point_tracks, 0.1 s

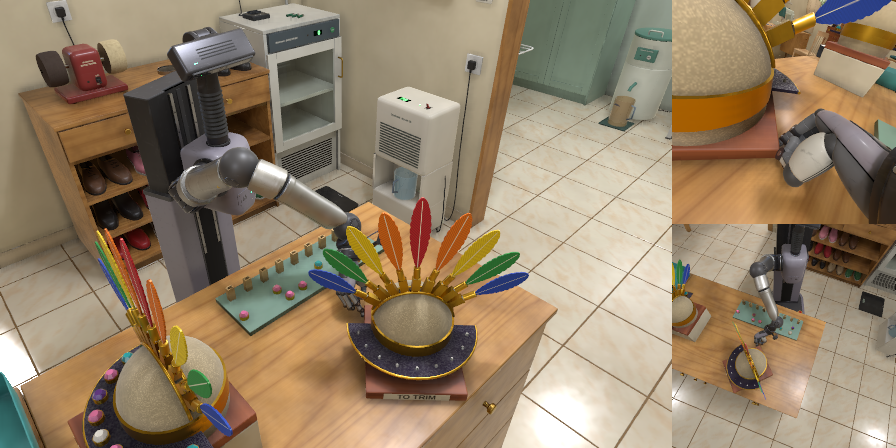R 67 201 1130, 47 85 23, -54 49 -69, 0, tips 17 37 68, 12 53 107, 5 37 63, -9 34 56. Base. Camera 839, -1 -81 -58
0: (339.5, 265.6, 1.103)
1: (365.4, 304.9, 1.137)
2: (361.2, 310.0, 1.124)
3: (0.017, 0.037, 0.068)
4: (0.012, 0.053, 0.107)
5: (0.005, 0.037, 0.063)
6: (-0.009, 0.034, 0.056)
base: (0.000, 0.000, 0.000)

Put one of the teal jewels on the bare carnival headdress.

0: (344.5, 264.8, 1.107)
1: (371.1, 303.1, 1.143)
2: (367.2, 308.4, 1.129)
3: (0.018, 0.037, 0.068)
4: (0.019, 0.017, 0.091)
6: (-0.009, 0.033, 0.056)
